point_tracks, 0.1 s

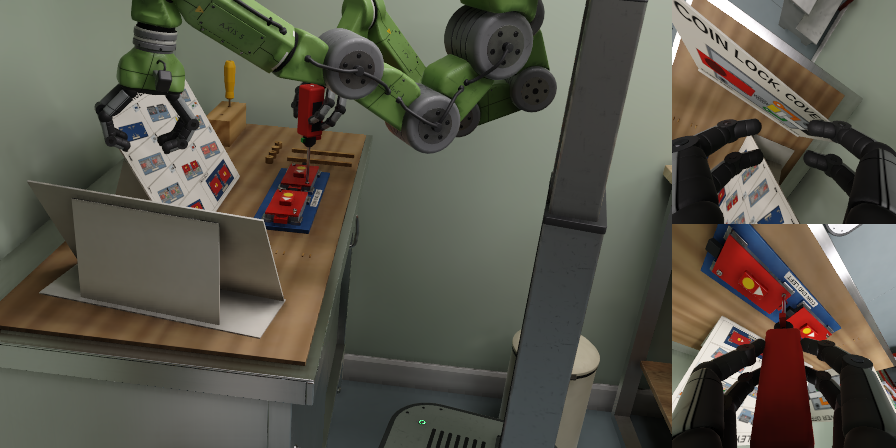R -53 -227 1553, -45 89 7, 63 37 -68, 35, tips 18 -26 146, 18 25 145, -18 25 145, -18 -25 146. L -286 -111 1075, -19 91 36, -90 -2 -43, 45, tips 18 31 131, 18 -30 131, -18 -30 131, -18 29 130. Base. Camera 621, 6 -91 -41
0: (335.0, 66.7, 1.545)
1: (302.5, 114.0, 1.572)
2: (317.9, 120.8, 1.534)
3: (0.018, -0.026, 0.146)
4: (0.018, 0.025, 0.145)
5: (-0.018, 0.025, 0.145)
6: (-0.018, -0.025, 0.146)
10: (151.0, 68.2, 1.032)
11: (120.4, 146.7, 1.061)
12: (164.8, 149.6, 1.089)
13: (0.018, 0.031, 0.131)
14: (0.018, -0.030, 0.131)
15: (-0.018, -0.030, 0.131)
16: (-0.018, 0.029, 0.130)
base: (0.000, 0.000, 0.000)

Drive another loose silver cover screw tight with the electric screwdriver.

0: (334.6, 66.1, 1.545)
1: (304.5, 114.5, 1.567)
2: (315.7, 119.3, 1.539)
3: (0.018, 0.010, 0.129)
4: (0.017, -0.021, 0.119)
5: (-0.019, -0.022, 0.118)
6: (-0.019, 0.022, 0.118)
10: (150.6, 68.3, 1.032)
11: (120.3, 146.8, 1.061)
12: (164.5, 149.7, 1.089)
13: (0.018, 0.030, 0.131)
15: (-0.018, -0.029, 0.130)
